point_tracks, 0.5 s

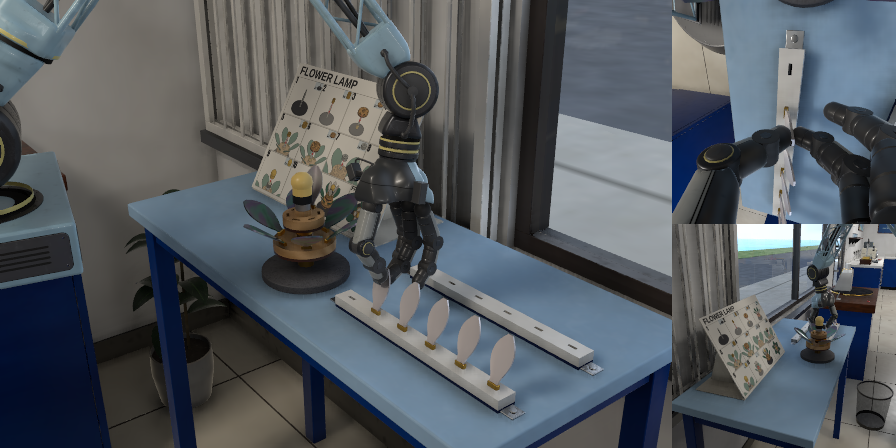R 70 72 1207, -12 97 22, 79 -4 61, 0, tips 0 -3 172, 30 51 178, 0 18 176, -30 50 178. Base. Camera 640, -3 -92 -40
0: (391.4, 193.7, 1.181)
1: (375.9, 271.0, 1.201)
2: (385.9, 269.9, 1.213)
3: (0.000, -0.003, 0.172)
4: (0.030, 0.051, 0.178)
5: (0.000, 0.018, 0.176)
6: (-0.030, 0.050, 0.178)
base: (0.000, 0.000, 0.000)

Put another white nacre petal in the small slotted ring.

0: (390.8, 180.8, 1.173)
1: (375.2, 258.8, 1.194)
2: (385.2, 257.8, 1.206)
3: (0.000, 0.001, 0.170)
4: (0.030, 0.051, 0.179)
5: (0.000, 0.007, 0.171)
6: (-0.030, 0.051, 0.179)
